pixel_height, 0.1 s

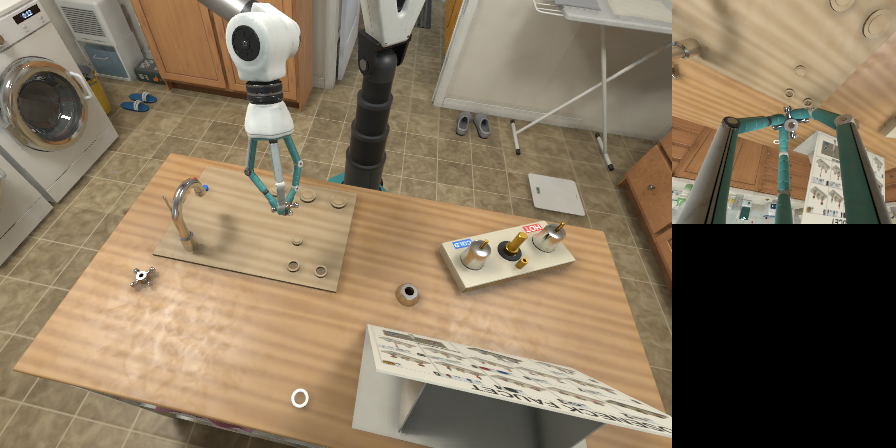R -88 525 423, 7 92 -38, 97 -15 -19, 12, tips 0 -4 198, 16 9 199, -13 7 199. Base. Camera 698, 4 81 59, 100 -5 0

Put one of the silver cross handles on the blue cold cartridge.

R316214171507505498488t500506498i485494495m514494495 B500500500
